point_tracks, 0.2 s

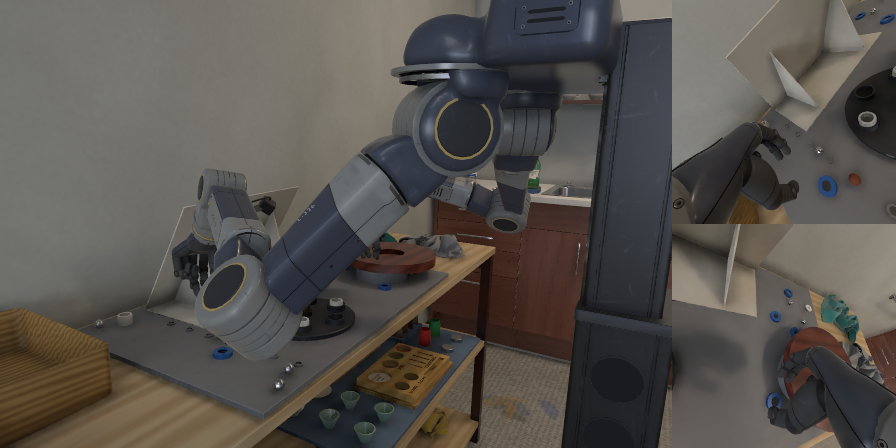R 93 78 1304, 11 99 5, -38 -1 93, 43, tips 15 18 124, 24 76 126, 7 76 126, -10 40 66, -21 39 59. L -245 128 932, -1 98 20, 62 16 -77, 38, tips 15 -20 124, 24 -73 125, 6 -73 125, -10 -40 66, -21 -39 60. Base. Camera 455, 1 -98 -20
0: (364.9, 207.7, 1.297)
1: (375.3, 253.2, 1.274)
2: (364.8, 251.8, 1.333)
3: (0.015, 0.018, 0.124)
4: (0.024, 0.076, 0.126)
5: (0.007, 0.076, 0.126)
6: (-0.010, 0.040, 0.066)
7: (-0.021, 0.039, 0.059)
10: (203.2, 228.9, 0.907)
11: (212.8, 294.7, 0.910)
12: (200.0, 286.7, 0.954)
13: (0.015, -0.020, 0.124)
14: (0.024, -0.073, 0.125)
15: (0.006, -0.073, 0.125)
16: (-0.010, -0.040, 0.066)
17: (-0.021, -0.039, 0.060)
base: (0.000, 0.000, 0.000)

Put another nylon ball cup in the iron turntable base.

0: (376.5, 204.5, 1.361)
1: (383.7, 247.7, 1.326)
2: (376.1, 247.5, 1.390)
3: (0.015, 0.016, 0.124)
4: (0.024, 0.077, 0.125)
5: (0.007, 0.078, 0.126)
6: (-0.010, 0.040, 0.065)
10: (203.2, 229.0, 0.908)
11: (212.8, 294.8, 0.910)
12: (200.0, 286.8, 0.954)
13: (0.015, -0.021, 0.124)
14: (0.024, -0.072, 0.125)
17: (-0.021, -0.039, 0.059)
